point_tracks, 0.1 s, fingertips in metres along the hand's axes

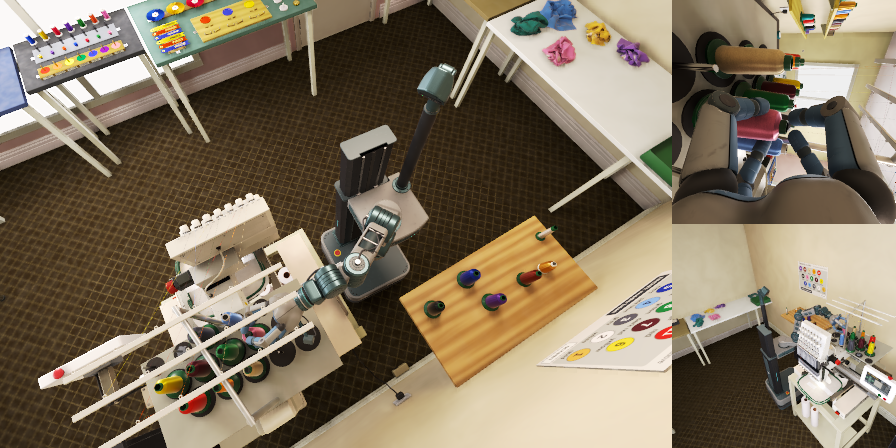R -231 297 873, -83 56 4, -51 -72 -47, 41, tips 0 -39 157, 21 0 151, 0 21 152, -40 0 157. Base. Camera 1338, 1 -38 -93
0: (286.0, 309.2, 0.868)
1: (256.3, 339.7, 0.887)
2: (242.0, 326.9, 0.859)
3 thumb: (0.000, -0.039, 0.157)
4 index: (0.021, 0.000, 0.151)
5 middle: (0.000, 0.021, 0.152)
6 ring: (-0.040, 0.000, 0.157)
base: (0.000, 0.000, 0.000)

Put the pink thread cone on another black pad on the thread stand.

0: (286.4, 309.1, 0.872)
1: (255.1, 337.9, 0.888)
2: (244.4, 328.4, 0.867)
3 thumb: (0.000, -0.026, 0.153)
5 middle: (0.000, 0.021, 0.151)
6 ring: (-0.019, 0.003, 0.150)
